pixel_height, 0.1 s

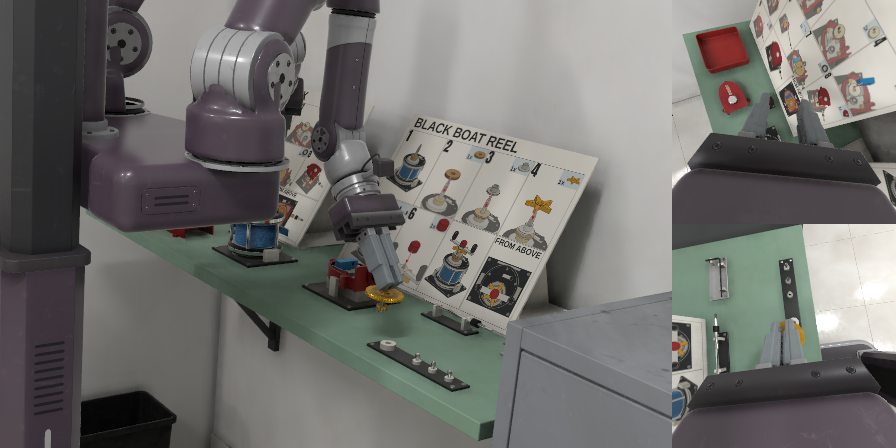R 109 417 1397, 38 76 -53, -79 -3 -61, 6. L -95 293 1873, -8 71 70, 99 1 11, 40. Base. Camera 511, 2 24 97, 100 -8 0

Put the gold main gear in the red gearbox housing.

R381260107508466507494 L269127217500500500500 B500500500
